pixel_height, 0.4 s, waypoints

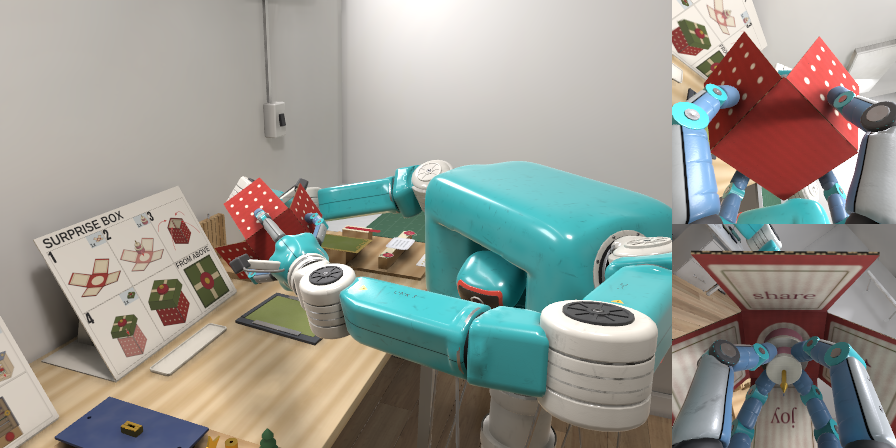R -94 294 832, 35 1 -94, -91 -23 -34, 22, tips 0 -18 121, 17 0 122, 0 18 122, -18 0 122. L -86 295 808, -37 -1 93, -49 -85 -21, 96, tips 0 55 123, 56 0 122, 0 -55 123, -56 0 122. Base. Camera 613, 0 31 95, 100 1 0

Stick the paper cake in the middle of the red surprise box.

R278236318500500500485t500510495i484498492m500483492r516498492 L276235318500500500497t500499500i498500500m500501500r503500501 B500500500
